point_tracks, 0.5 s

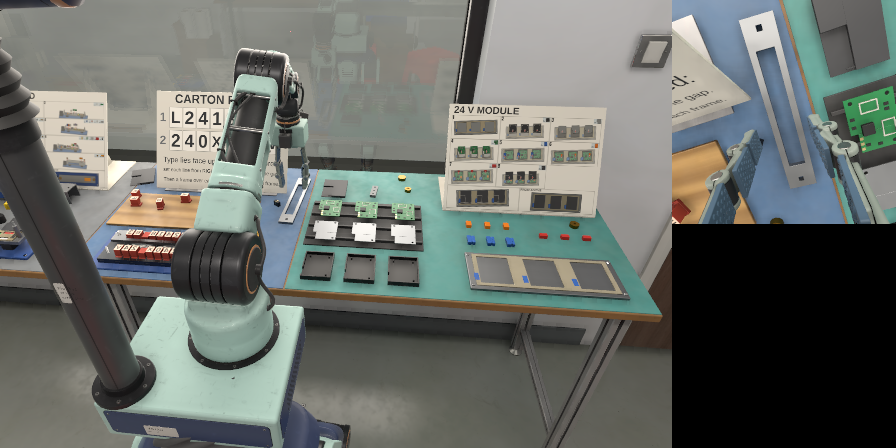R -125 -127 1327, 2 81 59, 99 9 -14, 55. Base. Camera 746, -2 -81 -59
0: (289.0, 141.9, 1.256)
1: (279.6, 178.5, 1.333)
2: (304.7, 180.3, 1.322)
base: (0.000, 0.000, 0.000)

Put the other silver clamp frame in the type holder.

0: (290.1, 157.9, 1.286)
1: (281.2, 192.9, 1.363)
2: (305.8, 194.6, 1.352)
